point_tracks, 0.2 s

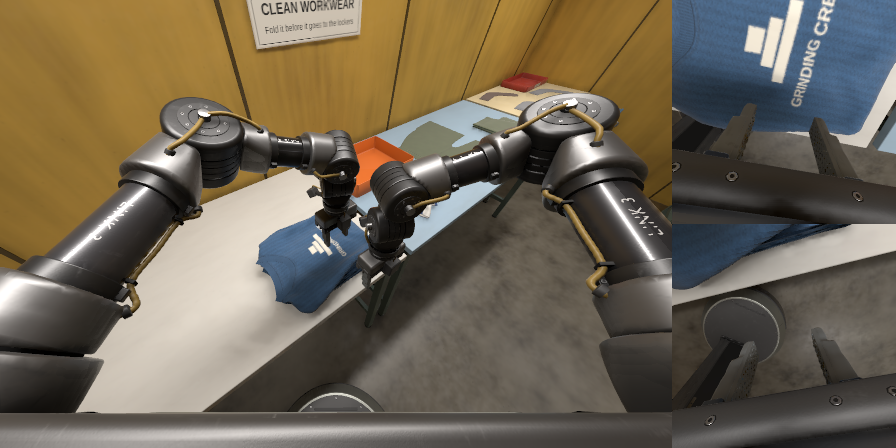R 104 138 591, 0 67 74, 79 -45 41, 57. L 1 39 680, 0 67 74, 79 -45 41, 57. Base. Head 0 48. Camera 1506, 0 -67 -74
0: (381.6, 248.5, 0.502)
1: (363.8, 283.3, 0.576)
2: (384.8, 267.4, 0.607)
10: (335.2, 207.3, 0.591)
11: (345.1, 229.9, 0.696)
12: (324.9, 242.0, 0.665)
base: (0.000, 0.000, 0.000)
head: (-0.001, 0.839)

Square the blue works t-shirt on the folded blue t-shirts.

0: (381.5, 248.2, 0.503)
1: (363.8, 283.0, 0.576)
2: (384.7, 267.2, 0.608)
10: (335.2, 207.2, 0.593)
11: (345.0, 229.7, 0.697)
12: (324.9, 241.8, 0.666)
base: (-0.034, 0.000, -0.001)
